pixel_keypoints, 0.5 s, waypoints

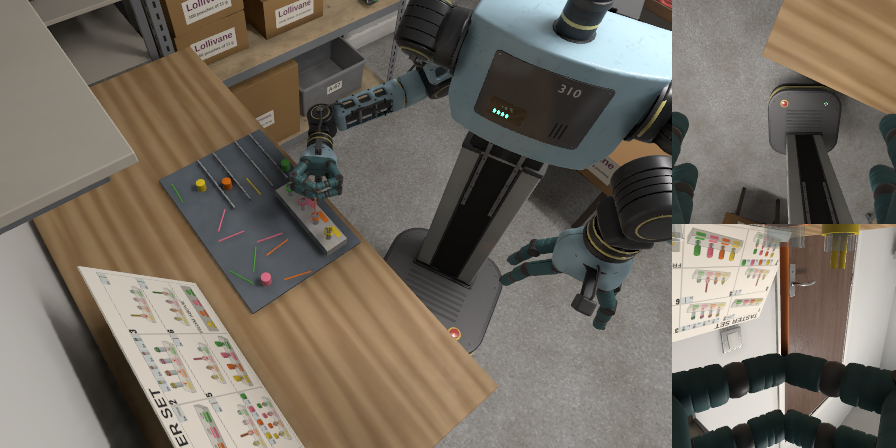R -45 -55 1000, -6 85 -53, 100 7 1, 0, tips 19 -5 108, 19 6 109, -19 5 108, -19 -5 108. L 310 92 658, -4 53 85, -88 -42 22, 112, tips 19 66 131, 19 -66 131, -19 -66 131, -19 66 131. Base. Camera 965, 4 -53 -85

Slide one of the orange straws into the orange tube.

R482403511473466512483467512t500510492i500484485m500485487r500515486 L762534500
